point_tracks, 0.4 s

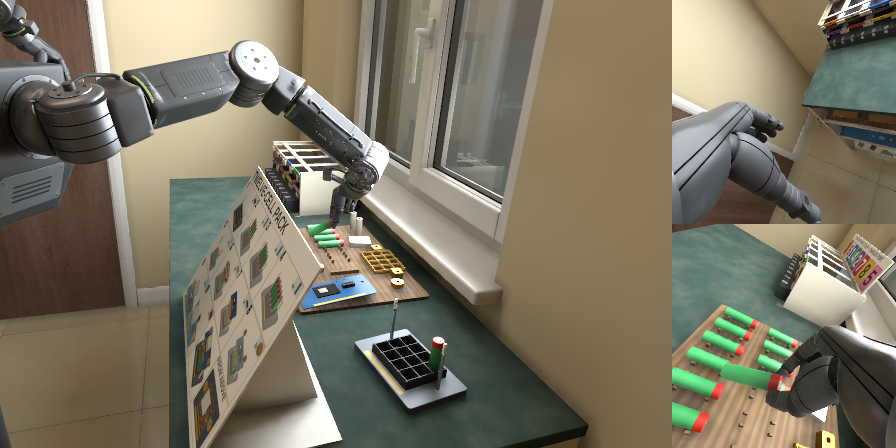R -7 -6 1097, -28 90 33, -15 -38 91, 6, tips 12 26 105, 13 52 106, 5 37 59, -8 34 52, -18 33 47. L -684 -333 1117, -6 93 37, -28 34 -90, 81, tips 13 10 103, 18 -89 104, 3 -90 105, -11 -90 102, -24 -88 86. Base. Camera 500, 6 -92 -38
0: (346.7, 172.9, 1.057)
1: (332.9, 222.5, 1.085)
2: (331.4, 218.4, 1.108)
3: (0.012, 0.026, 0.105)
4: (0.013, 0.052, 0.106)
5: (0.005, 0.037, 0.059)
6: (-0.008, 0.034, 0.052)
7: (-0.018, 0.033, 0.047)
10: (42.4, 30.9, 1.072)
11: (33.2, 86.4, 1.072)
12: (67.8, 83.2, 1.162)
13: (0.013, 0.010, 0.103)
14: (0.018, -0.089, 0.104)
15: (0.003, -0.090, 0.105)
16: (-0.011, -0.090, 0.102)
17: (-0.024, -0.088, 0.086)
base: (0.000, 0.000, 0.000)

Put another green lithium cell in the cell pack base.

0: (347.6, 172.4, 1.056)
1: (332.9, 221.4, 1.086)
2: (331.8, 218.2, 1.105)
3: (0.013, 0.032, 0.103)
4: (0.014, 0.047, 0.104)
10: (42.4, 31.0, 1.072)
11: (33.1, 86.5, 1.072)
12: (67.7, 83.2, 1.162)
